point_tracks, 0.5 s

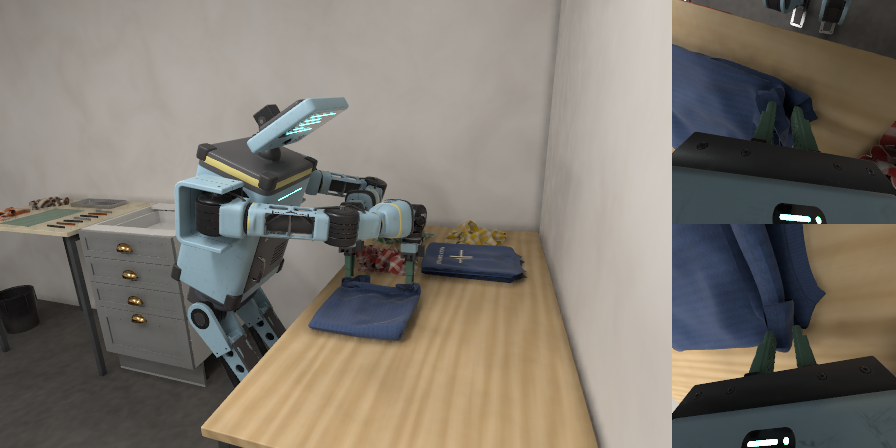R 238 178 1343, -3 100 8, 33 -7 94, 24. L 46 168 1419, -3 100 2, 33 -1 94, 22. Base. Camera 1448, -5 -96 -29
0: (410.3, 241.2, 1.333)
1: (407.6, 279.5, 1.322)
2: (409.9, 276.9, 1.364)
10: (349.6, 237.1, 1.416)
11: (350.3, 271.5, 1.439)
12: (346.5, 273.0, 1.399)
base: (0.000, 0.000, 0.000)

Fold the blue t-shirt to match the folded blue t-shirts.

0: (409.7, 231.2, 1.313)
1: (407.9, 269.8, 1.316)
2: (410.2, 265.7, 1.357)
10: (348.6, 226.9, 1.396)
11: (350.5, 260.4, 1.434)
12: (346.8, 263.3, 1.395)
